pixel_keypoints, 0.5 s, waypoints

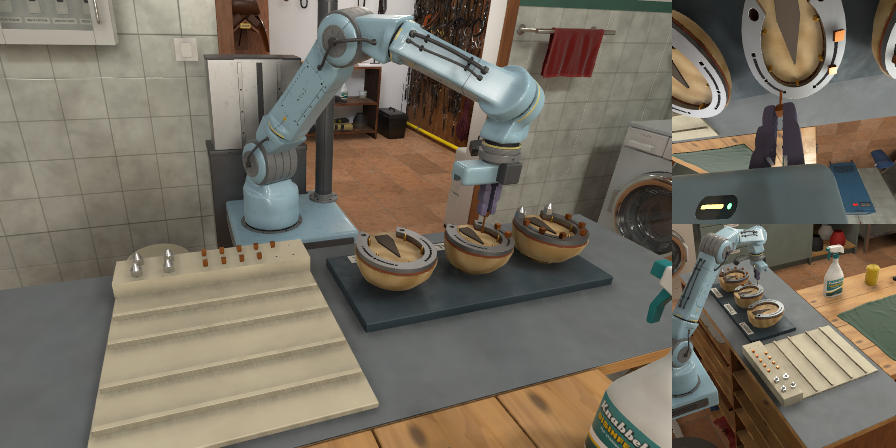R 276 -30 800, -4 90 43, 94 -11 31, 8. Base. Camera 486, 3 -90 -44

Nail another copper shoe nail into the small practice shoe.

R692392504672489506681486503 B500500500
